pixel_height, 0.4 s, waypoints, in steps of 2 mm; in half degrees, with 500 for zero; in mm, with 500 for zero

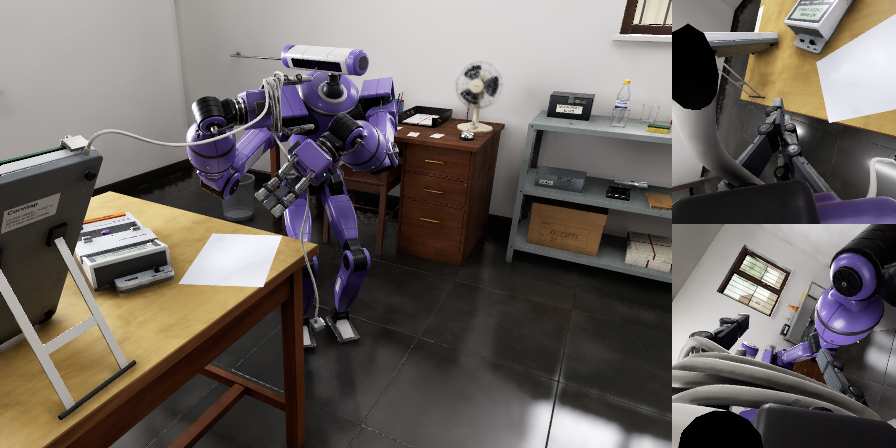R -75 216 1263, 89 -4 46, 14 97 -19, 103. L -145 403 1046, -69 56 -45, -3 60 80, 0. Camera 1376, 0 40 92, 100 -1 0

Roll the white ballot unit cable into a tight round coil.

R305103580500500501501 L270201487500500500500
